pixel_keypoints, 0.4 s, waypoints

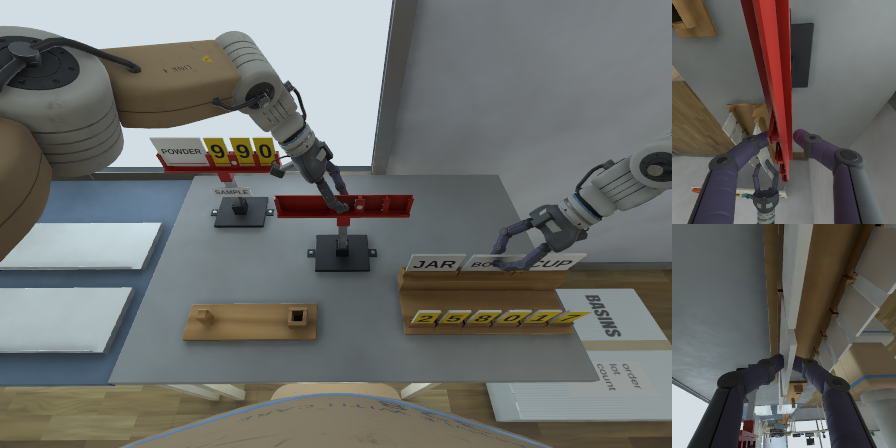R 338 72 591, -50 58 65, 2 76 -65, 0, tips 0 -6 145, 0 9 146. L 15 -51 585, 50 58 64, 3 -75 66, 20, tips 0 19 146, 0 -18 146. Base. Head 0 53. Camera 648, 0 -60 -80

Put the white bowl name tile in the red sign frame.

R727486453t500526482i500461472 L471380455505437466505460457t500500500i500500500
